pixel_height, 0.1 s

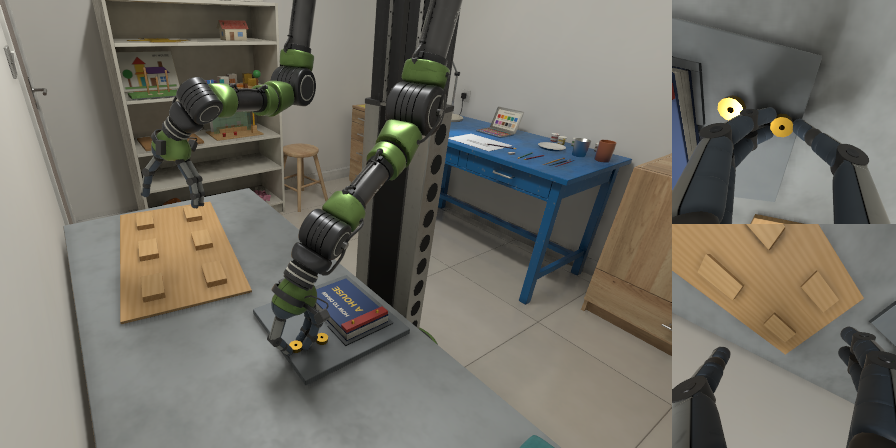R -378 387 875, -9 98 -17, 96 5 -26, 122, tips 0 -70 146, 12 69 147, -12 69 147. L -66 578 598, -1 100 0, -75 0 -66, 18, tips 0 18 145, 12 -17 146, -12 -18 147. Base. Camera 611, 1 46 89, 100 -2 0

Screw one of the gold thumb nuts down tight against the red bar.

R170195223500500500499t500501500i500499500m500500500 L295342037500500500485t500497499i500501499m500504499 B500500500
